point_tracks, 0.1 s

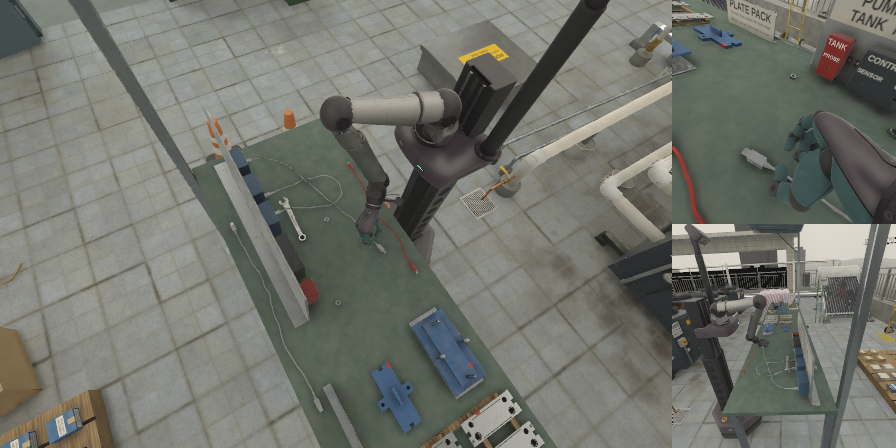R 148 61 1303, 27 67 70, -64 66 -39, 10, tips 18 29 106, 18 65 108, 7 43 74, -10 40 66, -21 39 60. Base. Camera 1227, 5 -43 -90
0: (366.9, 217.9, 1.219)
1: (375.4, 236.1, 1.309)
2: (370.8, 241.4, 1.297)
3: (0.018, 0.029, 0.106)
4: (0.018, 0.065, 0.108)
5: (0.007, 0.043, 0.074)
6: (-0.010, 0.040, 0.066)
7: (-0.021, 0.039, 0.060)
base: (0.000, 0.000, 0.000)

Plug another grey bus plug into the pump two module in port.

0: (367.2, 218.2, 1.220)
1: (375.8, 236.4, 1.309)
2: (371.2, 241.7, 1.298)
4: (0.018, 0.065, 0.107)
7: (-0.021, 0.039, 0.059)
